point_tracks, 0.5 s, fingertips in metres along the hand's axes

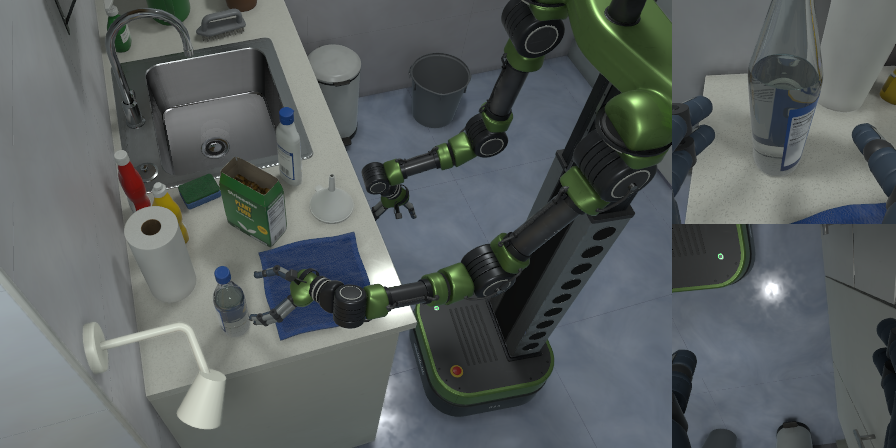R 184 -18 2043, -1 57 82, -98 15 -12, 126, tips 0 -75 146, 12 74 147, -12 74 147. L -182 171 1467, -94 21 26, -3 -82 58, 102, tips 0 60 147, 12 -59 147, -12 -59 147. Camera 2462, 1 -58 -82
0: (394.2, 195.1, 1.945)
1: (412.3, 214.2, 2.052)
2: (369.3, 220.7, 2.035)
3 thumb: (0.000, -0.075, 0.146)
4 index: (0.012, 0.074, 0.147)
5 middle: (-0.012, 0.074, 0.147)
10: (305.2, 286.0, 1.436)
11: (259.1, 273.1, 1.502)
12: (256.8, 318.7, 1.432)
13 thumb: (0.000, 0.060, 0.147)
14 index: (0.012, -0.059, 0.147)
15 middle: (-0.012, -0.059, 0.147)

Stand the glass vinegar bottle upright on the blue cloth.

0: (394.2, 195.2, 1.945)
1: (412.3, 214.2, 2.052)
2: (369.2, 220.7, 2.035)
10: (279.7, 290.7, 1.452)
11: (235.0, 277.3, 1.518)
12: (231.7, 324.0, 1.445)
13 thumb: (0.000, 0.062, 0.145)
14 index: (0.012, -0.061, 0.147)
15 middle: (-0.012, -0.061, 0.147)
